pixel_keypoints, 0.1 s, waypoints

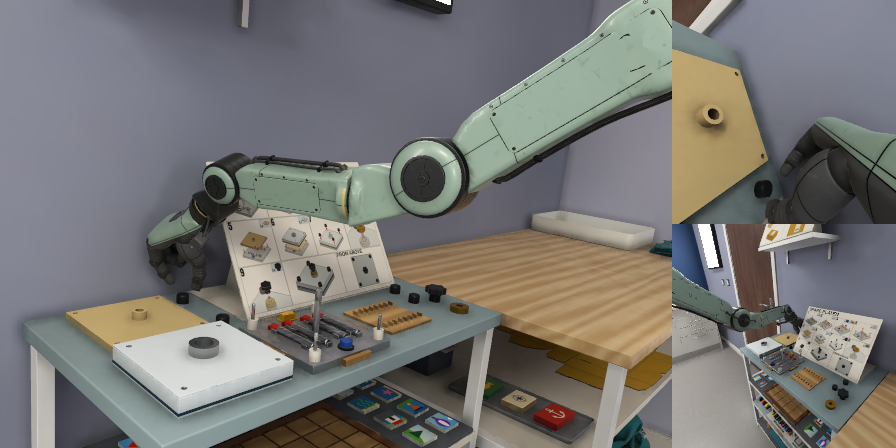R -286 103 1063, 2 81 58, -94 -18 28, 21, tips 19 28 149, 20 84 150, 8 52 89, -13 48 79. Base. Camera 377, 9 -98 -19

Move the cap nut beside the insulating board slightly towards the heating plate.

R335512502355593504339587502t500501500i500499500m500500500r500500500 B501500500
